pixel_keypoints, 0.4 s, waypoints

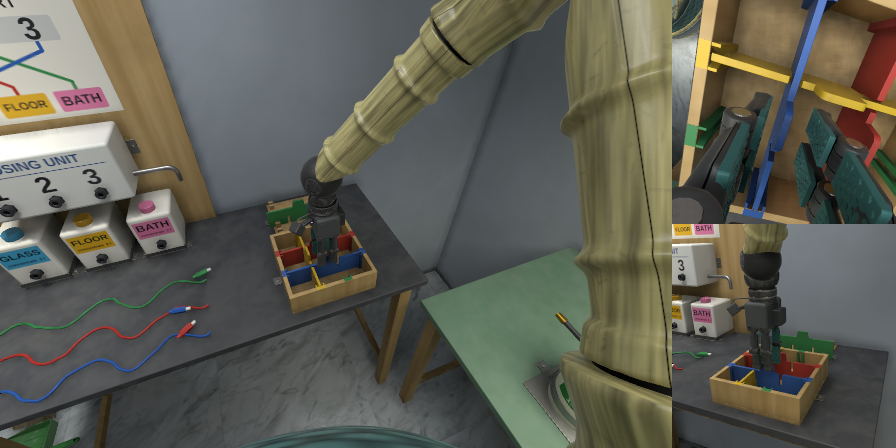R -29 73 777, 0 73 68, -36 -63 69, 31. Camera 1460, 0 -74 -67

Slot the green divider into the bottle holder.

R478450527483515525477496524
